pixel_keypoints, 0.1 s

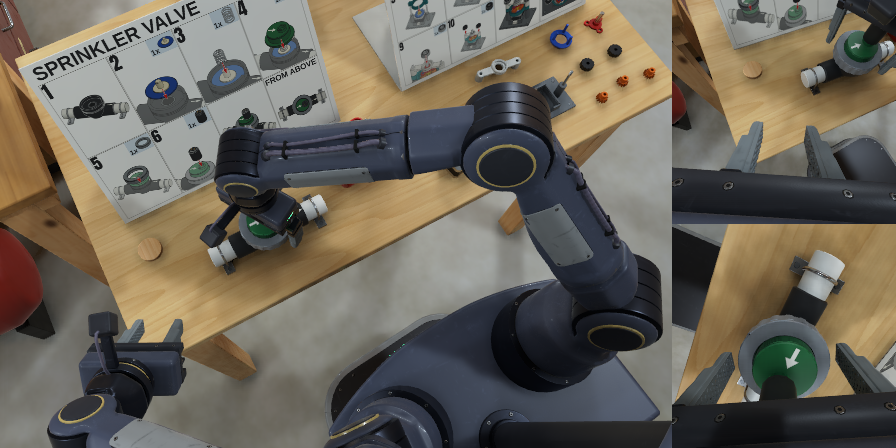R -113 -3 926, 0 33 94, -86 -48 17, 104. L -242 143 781, 0 -32 95, 100 -1 0, 42. Base. Camera 936, 0 -33 -94

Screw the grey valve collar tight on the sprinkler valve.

R417443470459520472397456475 L292731500 B500500500
